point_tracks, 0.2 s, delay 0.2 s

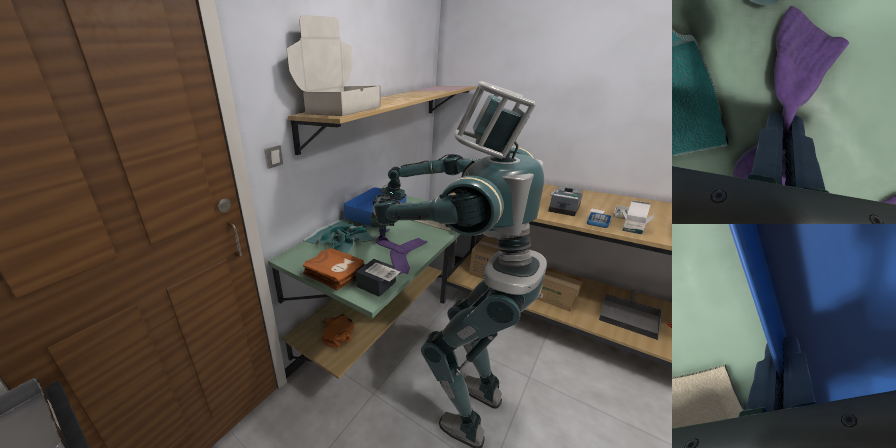R 318 -82 1842, 3 89 46, -78 -26 57, 3. L 235 48 1665, 9 74 67, 99 2 -16, 5. Base. Camera 806, -7 -90 -43
0: (393.0, 188.1, 1.787)
1: (393.8, 208.8, 1.835)
2: (390.2, 207.8, 1.848)
10: (381.7, 214.4, 1.585)
11: (384.2, 232.5, 1.663)
12: (379.2, 232.4, 1.667)
base: (0.000, 0.000, 0.000)

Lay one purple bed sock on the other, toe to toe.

0: (393.1, 187.9, 1.787)
1: (393.4, 208.3, 1.838)
2: (390.3, 207.4, 1.850)
10: (382.1, 215.3, 1.575)
11: (384.4, 233.6, 1.652)
12: (379.9, 233.5, 1.655)
